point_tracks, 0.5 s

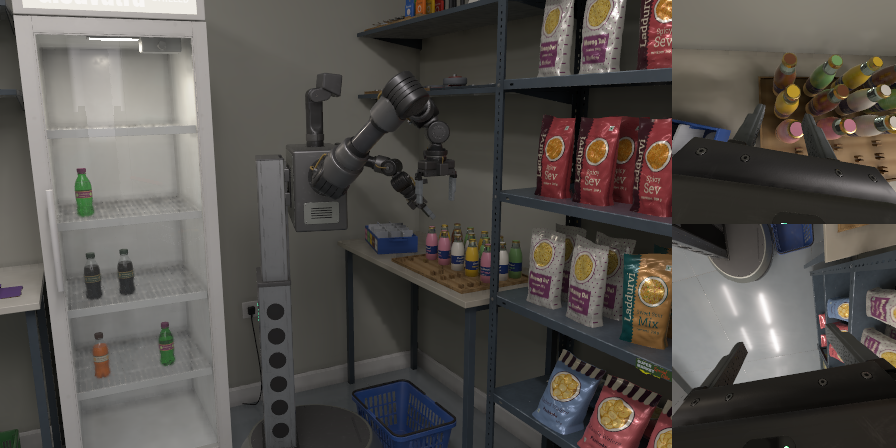R 317 -82 1892, 2 98 20, 91 -10 41, 110. L 428 -40 2695, 66 71 25, 16 19 -97, 52. Base. Camera 1499, -2 -98 -20
0: (435.4, 159.4, 1.869)
1: (417.3, 198.8, 1.866)
2: (451.7, 195.6, 1.919)
10: (412.8, 195.1, 2.665)
11: (432.1, 215.6, 2.660)
12: (427.1, 212.7, 2.730)
base: (0.000, 0.000, 0.000)

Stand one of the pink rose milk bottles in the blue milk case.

0: (435.4, 159.3, 1.869)
1: (417.3, 198.8, 1.866)
2: (451.7, 195.6, 1.919)
10: (413.0, 198.9, 2.637)
11: (433.9, 218.2, 2.632)
12: (428.7, 215.3, 2.702)
